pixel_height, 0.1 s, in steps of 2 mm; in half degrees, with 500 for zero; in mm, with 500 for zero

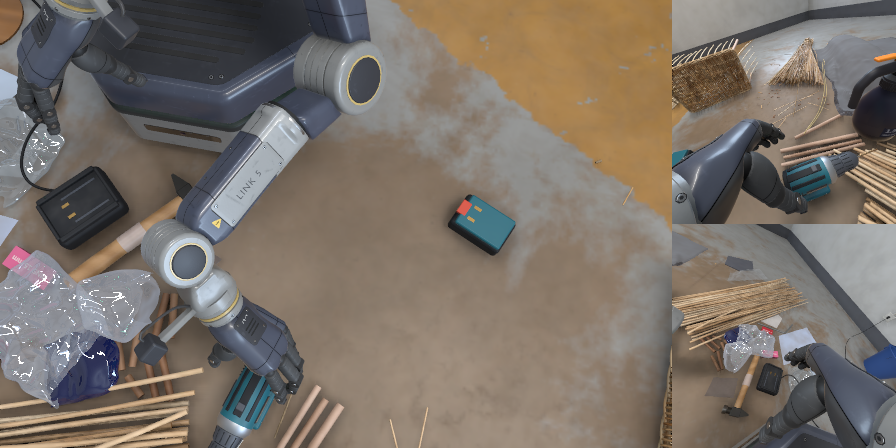R -295 631 333, 10 99 -6, -88 6 -48, 96, tips 15 -12 123, 21 106 124, 4 106 125, -13 107 122, -28 104 102. L -121 825 11, -18 92 -36, -91 -1 42, 92, tips 15 6 124, 21 -100 125, 4 -100 125, -12 -101 122, -28 -99 105. Camera 1038, 0 96 27, 100 0 0

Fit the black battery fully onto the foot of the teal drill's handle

R093100203500500500500 L242394100498502500501t500500500i500500500m500500500r500500500l500498499
